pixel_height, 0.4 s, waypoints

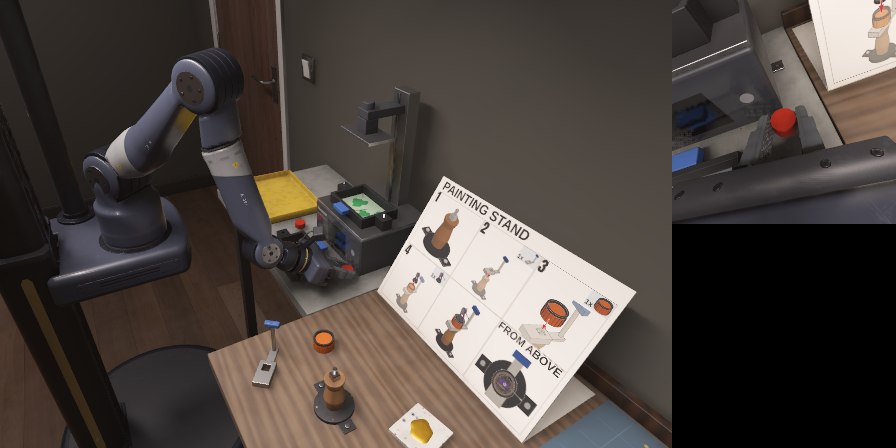R 34 662 827, 78 52 36, 42 0 -91, 29. Base. Camera 699, 1 54 84, 100 -2 0

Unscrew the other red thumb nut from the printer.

R345275016499502499494 B500500500
